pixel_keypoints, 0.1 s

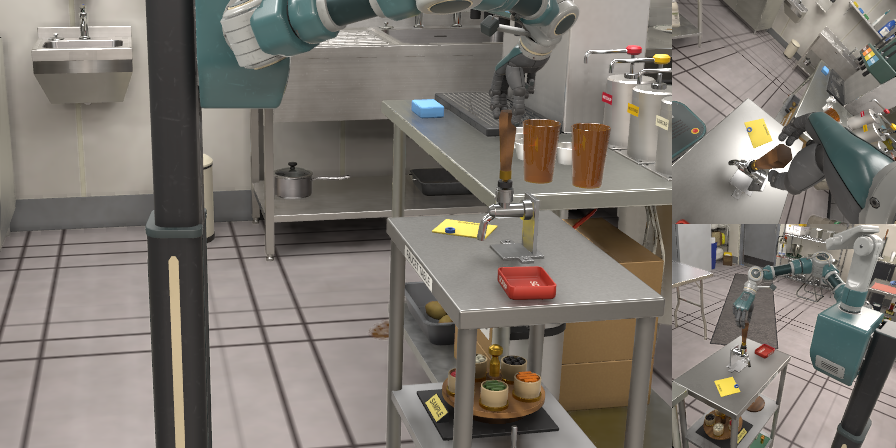R 311 -196 1952, -2 96 28, -27 -28 92, 47, tips 16 15 124, 24 78 125, 7 78 125, -10 40 66, -22 39 60. Base. Camera 652, 1 -96 -30

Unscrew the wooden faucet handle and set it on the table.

R674237500675341499664330502t501500500m499500500r500500500l501500499 B500500500
